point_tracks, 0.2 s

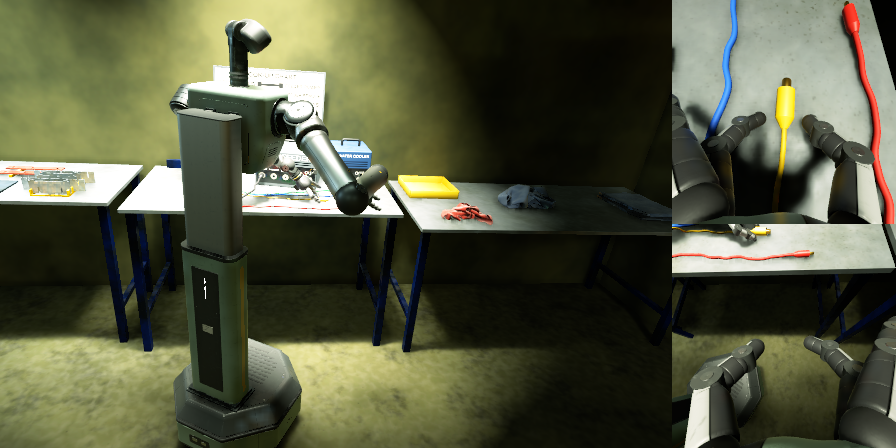R 81 -79 1819, -18 32 93, 98 -2 20, 43, tips 0 -31 144, 23 101 131, 0 30 146, -23 100 131. L -93 -132 2238, 64 69 35, 4 42 -91, 39, tips 0 29 145, 23 -103 129, 0 -28 147, -23 -103 129. Base. Camera 1669, 7 -91 -41
0: (361.2, 193.0, 1.708)
1: (347.0, 204.2, 1.813)
2: (361.6, 203.9, 1.825)
3: (0.000, -0.031, 0.144)
4: (0.023, 0.101, 0.131)
5: (0.000, 0.030, 0.146)
6: (-0.023, 0.100, 0.131)
10: (301.4, 180.6, 2.197)
11: (316.9, 199.5, 2.211)
12: (316.9, 195.2, 2.265)
13: (0.000, 0.029, 0.145)
14: (0.023, -0.103, 0.129)
15: (0.000, -0.028, 0.147)
16: (-0.023, -0.103, 0.129)
base: (0.000, 0.000, 0.000)

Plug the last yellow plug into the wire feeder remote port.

0: (361.2, 193.0, 1.708)
1: (347.0, 204.2, 1.813)
2: (361.6, 203.9, 1.826)
4: (0.023, 0.103, 0.128)
6: (-0.023, 0.103, 0.128)
10: (301.4, 181.3, 2.198)
11: (316.9, 200.2, 2.213)
12: (316.9, 195.9, 2.266)
13: (0.000, 0.029, 0.144)
